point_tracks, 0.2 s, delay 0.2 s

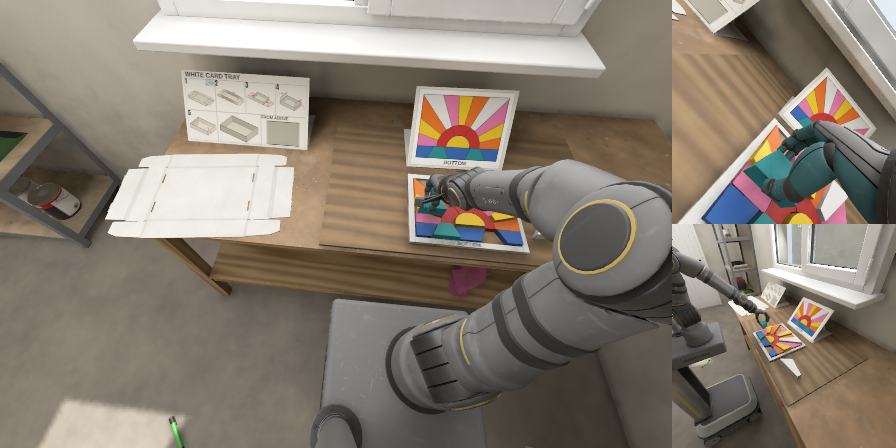R 242 -59 715, 0 51 86, 10 -86 51, 35, tips 13 16 104, 18 63 105, 3 63 105. Base. Camera 692, 0 -51 -86
0: (444.6, 168.5, 0.612)
1: (429.7, 209.0, 0.701)
2: (428.2, 191.7, 0.729)
3: (0.013, 0.016, 0.104)
4: (0.018, 0.063, 0.105)
5: (0.003, 0.063, 0.105)
base: (0.000, 0.000, 0.000)

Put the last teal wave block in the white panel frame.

0: (495.4, 182.9, 0.596)
1: (473.0, 220.0, 0.689)
2: (470.5, 206.6, 0.709)
3: (0.015, 0.027, 0.102)
4: (0.018, 0.056, 0.104)
5: (0.003, 0.058, 0.104)
